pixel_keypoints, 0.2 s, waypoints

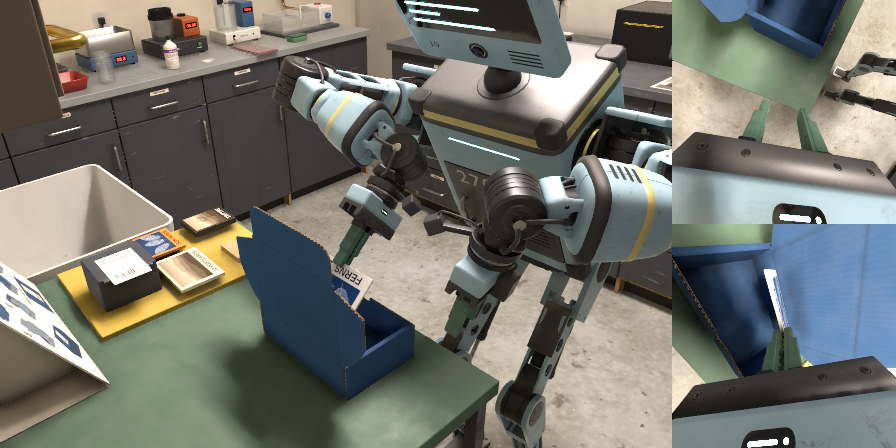R 11 63 1016, -52 85 -7, -56 -40 -73, 3. L 182 136 854, -18 77 61, 63 -38 67, 39. Base. Camera 1562, -5 -87 -48

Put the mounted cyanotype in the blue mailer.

R544489507511580505506574509 L652547500 B500500500
